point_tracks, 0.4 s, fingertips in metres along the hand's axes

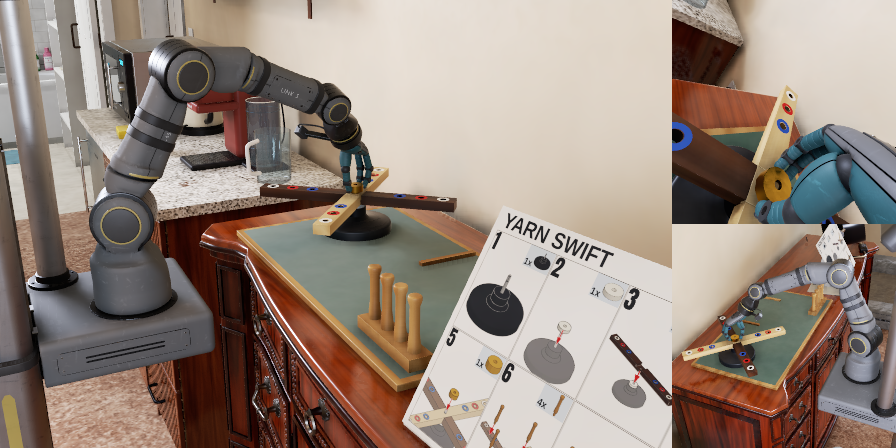R 40 -82 1608, 2 94 33, 54 -29 79, 32, tips 13 17 104, 18 61 105, 3 61 105. Base. Camera 565, -2 -94 -33
0: (353.6, 127.0, 1.568)
1: (347.5, 186.9, 1.587)
2: (360.7, 180.6, 1.628)
3 thumb: (0.013, 0.017, 0.104)
4 index: (0.018, 0.061, 0.105)
5 middle: (0.003, 0.061, 0.105)
base: (0.000, 0.000, 0.000)

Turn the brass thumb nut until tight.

0: (353.7, 127.0, 1.568)
1: (350.4, 185.6, 1.596)
2: (358.0, 182.0, 1.620)
3 thumb: (0.016, 0.048, 0.093)
4 index: (0.017, 0.041, 0.099)
5 middle: (0.003, 0.049, 0.102)
